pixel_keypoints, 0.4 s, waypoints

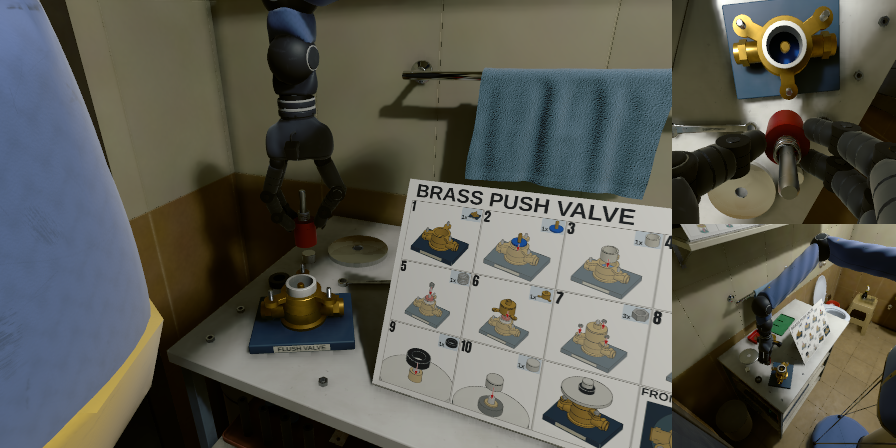R -54 -13 770, 4 90 43, -99 -2 14, 29, tips 0 -26 176, 15 25 178, -15 25 178. Camera 1276, -4 -91 -42

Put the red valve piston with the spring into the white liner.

R456418401473525408452525406t500518493i500485495m500485495
